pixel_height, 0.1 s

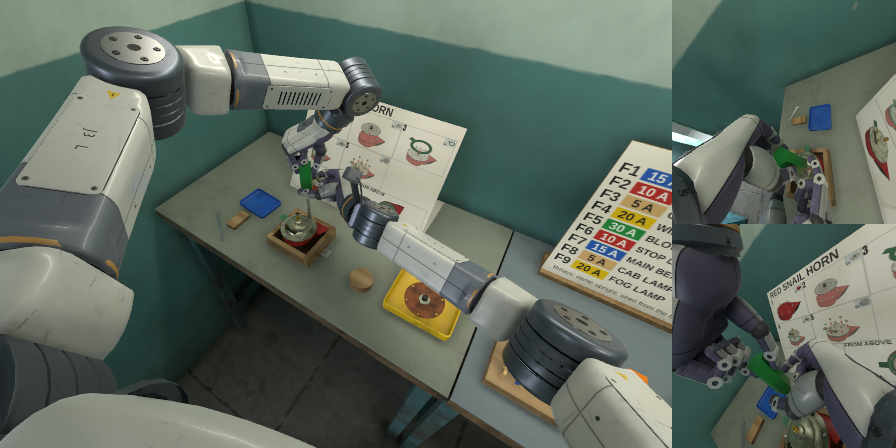R -64 481 557, -88 31 36, 38 0 93, 23, tips 15 20 124, 15 73 125, 6 43 74, -10 40 66, -21 39 59. L -69 438 559, 0 100 0, 99 0 -11, 11, tips 15 -28 124, 15 -64 125, 7 -44 65, -9 -41 57, -21 -41 52. Base. Head 24 48. Camera 645, 0 74 67, 100 0 0

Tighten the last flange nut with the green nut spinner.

R308183164500500500499t500500500i500500500m500500500r500500500l500500500 L304168206500555500489t501488497i502512497m499499498r499499499l500499499 B500500500 E499500
